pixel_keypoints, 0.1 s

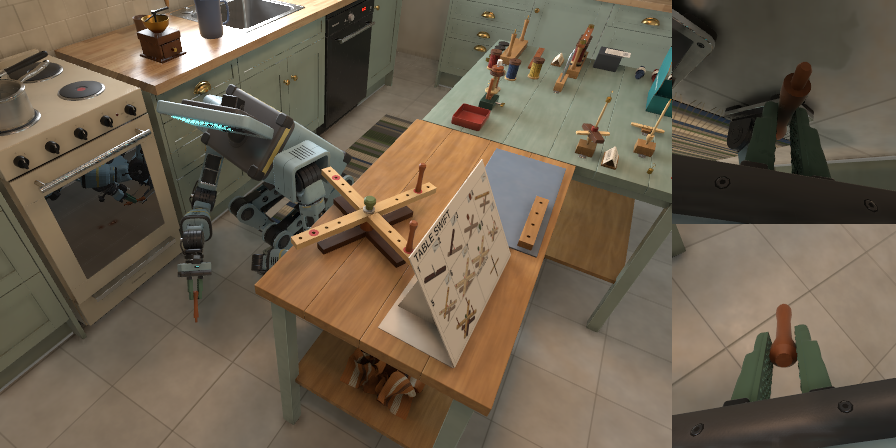R -515 265 1623, 6 99 -8, -80 0 -60, 20. L -313 205 2078, 5 19 98, -99 -9 6, 13. Base. Camera 1661, 3 -75 -67

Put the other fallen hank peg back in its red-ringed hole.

R359557500364605498355607502 L428559495430562495434563495
